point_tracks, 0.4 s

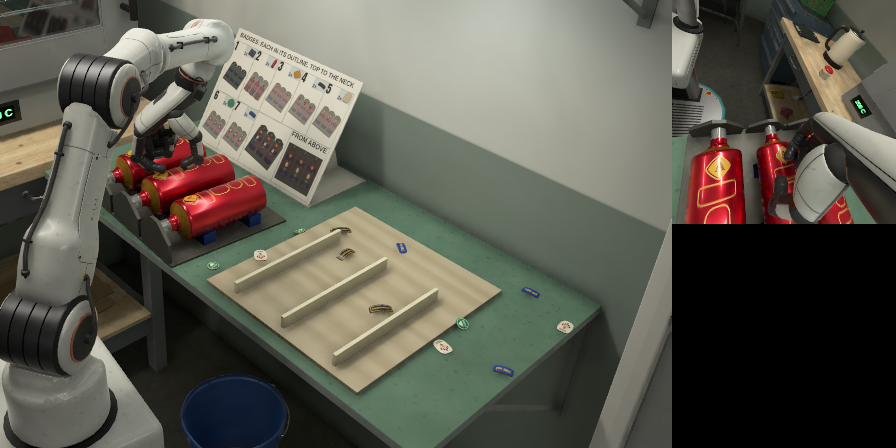R -339 -110 1665, 16 82 54, -99 14 8, 16, tips 24 40 154, 25 93 156, 9 62 105, -14 57 93, -30 55 85. Base. Camera 949, 7 -83 -55
0: (157.9, 119.5, 1.600)
1: (182.1, 169.4, 1.664)
2: (165.7, 171.8, 1.667)
3: (0.024, 0.040, 0.154)
4: (0.025, 0.093, 0.156)
5: (0.009, 0.062, 0.105)
6: (-0.014, 0.057, 0.093)
7: (-0.030, 0.055, 0.085)
base: (0.000, 0.000, 0.000)

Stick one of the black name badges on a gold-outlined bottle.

0: (171.6, 107.7, 1.575)
1: (198.7, 159.3, 1.634)
2: (176.0, 161.3, 1.643)
3: (0.023, 0.031, 0.157)
4: (0.023, 0.103, 0.159)
7: (-0.030, 0.055, 0.084)
